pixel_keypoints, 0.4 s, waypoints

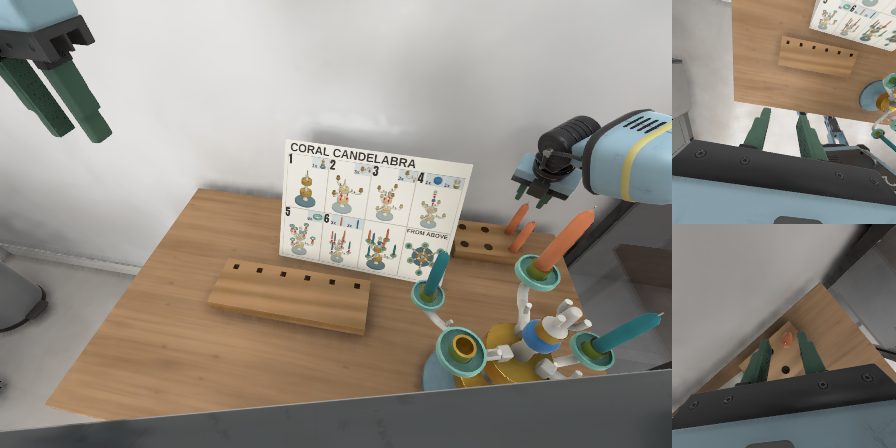R 465 -61 723, 23 42 88, 78 46 -43, 37. L -265 -101 309, 0 66 75, 97 18 -16, 37. Base. Camera 667, 0 -66 -75

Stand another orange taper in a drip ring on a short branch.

R694455584667482571689498574 L140134498 B500500500
